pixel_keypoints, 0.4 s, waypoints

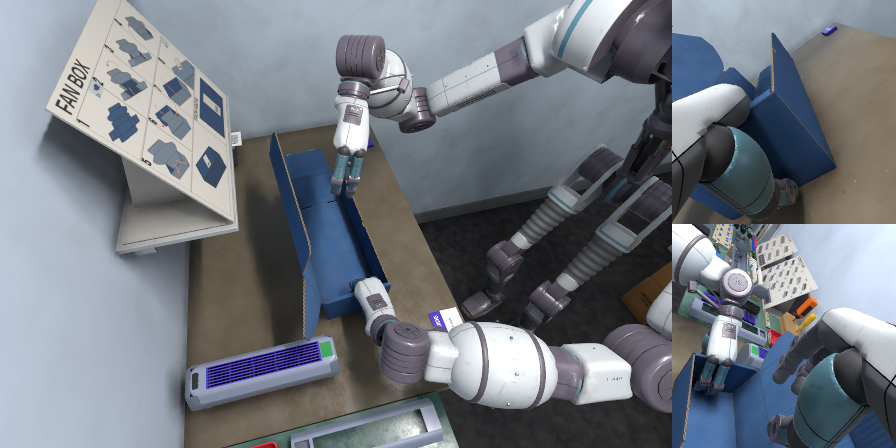R 23 -95 766, -14 74 66, -15 64 -75, 38, tips 20 29 151, 33 87 156, 5 86 155. L 73 200 878, -13 36 92, 34 89 -29, 9, tips 21 -43 152, 30 -71 153, 6 -73 154. Base. Camera 846, -3 -61 -79

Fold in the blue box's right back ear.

R500323590505392573488407566t501491501i498508499m500508500 L540607499532632496525604502t501511500i500485501m500490500 B500500500
